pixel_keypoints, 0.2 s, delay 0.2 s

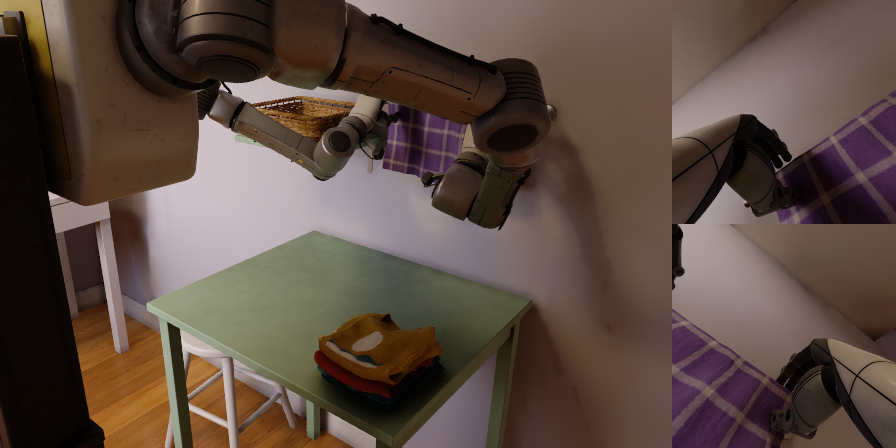R 344 -217 1199, 63 -28 72, 0 -93 -37, 34, tips 15 26 134, 25 76 135, 7 77 136, -12 76 131. L 150 -284 1344, 63 -11 77, -11 97 23, 34, tips 15 -26 134, 25 -76 135, 7 -76 135, -11 -76 131. Base. Camera 662, 0 -93 -36

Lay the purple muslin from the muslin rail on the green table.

R635358506660362504663329506t500500500i500499500m500498499 L535316504562339504565301503t499500500i500500500m500501500 B500500500
